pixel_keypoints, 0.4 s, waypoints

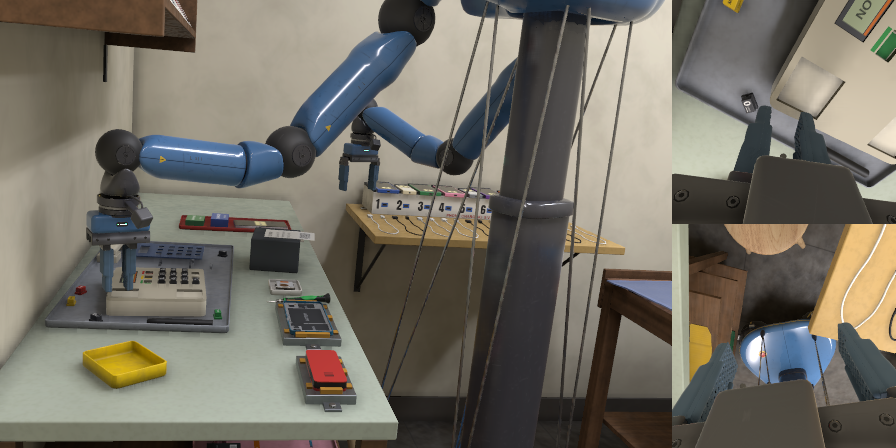R 63 -111 2026, -8 97 21, 82 -5 57, 94. L -373 100 1187, -8 97 21, 86 -4 51, 24. Base. Camera 441, 8 -97 -21

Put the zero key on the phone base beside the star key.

R524381500 L268485483279592469255586496 B500500500
